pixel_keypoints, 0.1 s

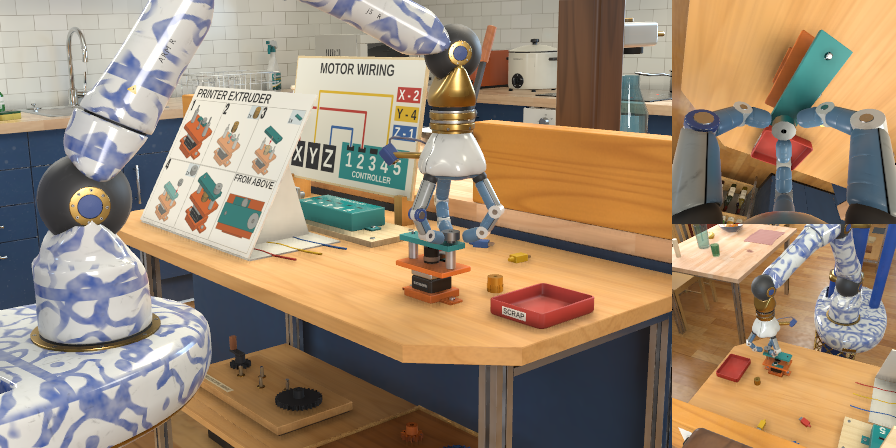R 157 22 1195, 2 98 21, 81 -14 57, 31, tips 0 -23 133, 21 12 132, -21 12 132. Base. Camera 375, -3 -98 -22

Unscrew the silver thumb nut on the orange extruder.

R613393500593525509633522492t500500499i500500500m500500500 B500500500
